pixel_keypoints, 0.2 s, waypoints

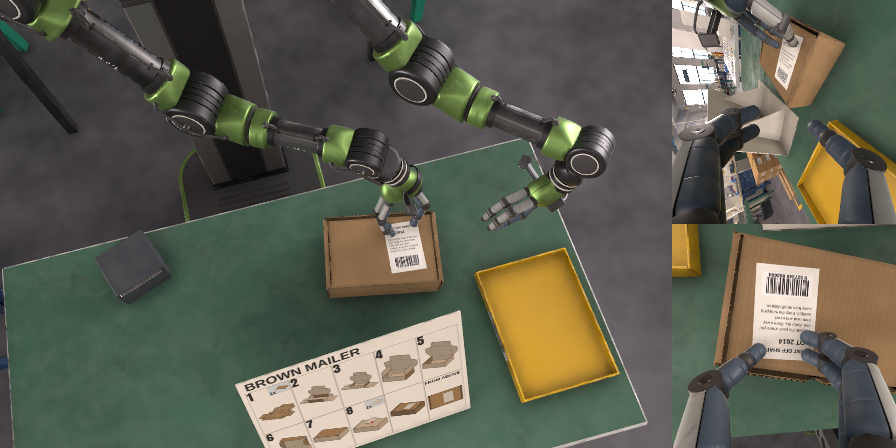R 143 1 1407, 7 70 71, -95 25 -15, 38, tips 0 -29 146, 12 26 147, -12 26 147. L 328 -3 1318, -76 54 36, 49 11 87, 53, tips 0 35 146, 12 -35 147, -12 -34 146. Base. Camera 2210, -4 -37 -93

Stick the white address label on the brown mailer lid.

R547427474569482478525500473t500478498i500518499m500520499 L710447500663499498653493502t500500500i500500500m500500500 B500500500
